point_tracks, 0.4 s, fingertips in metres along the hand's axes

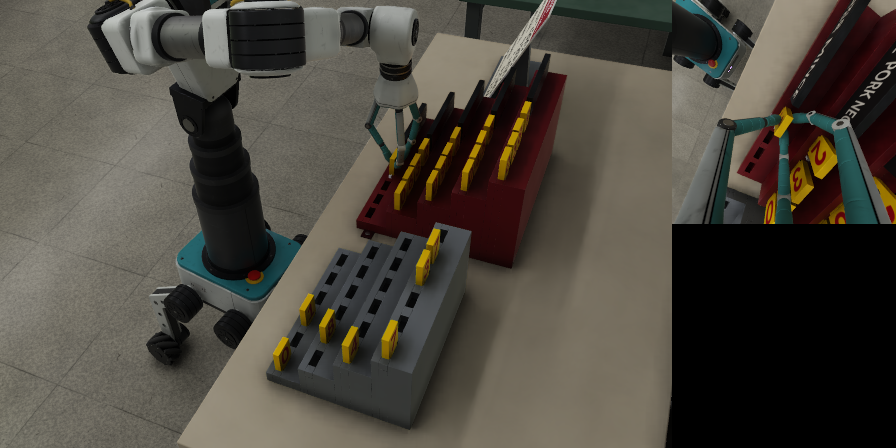R 123 -135 1475, 6 72 69, 92 23 -31, 16, tips 0 -11 200, 13 9 200, -14 8 200. Base. Camera 1772, -5 -72 -70
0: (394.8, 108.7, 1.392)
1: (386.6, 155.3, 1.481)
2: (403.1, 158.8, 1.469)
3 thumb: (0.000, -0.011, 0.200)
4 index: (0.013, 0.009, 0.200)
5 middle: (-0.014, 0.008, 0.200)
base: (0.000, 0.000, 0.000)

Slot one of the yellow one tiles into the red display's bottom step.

0: (394.9, 109.3, 1.392)
1: (387.3, 156.0, 1.481)
2: (402.8, 159.3, 1.470)
3 thumb: (0.000, -0.010, 0.200)
4 index: (0.013, 0.008, 0.201)
5 middle: (-0.013, 0.008, 0.200)
